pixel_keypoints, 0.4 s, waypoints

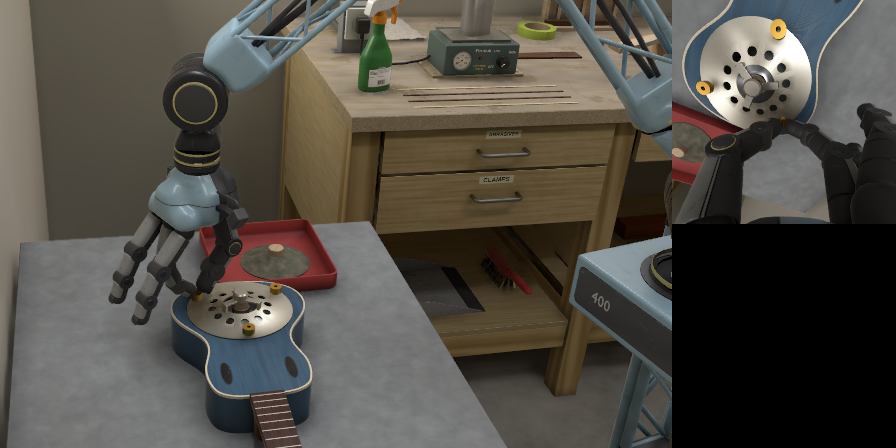R -194 80 1312, -7 89 46, -77 24 -59, 3, tips 0 -15 175, 30 102 172, 0 11 177, -30 103 172. Camera 780, 7 -88 -46

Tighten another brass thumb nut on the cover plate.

R361472503370588497351586508t500499500i500510494m500500501r500508495
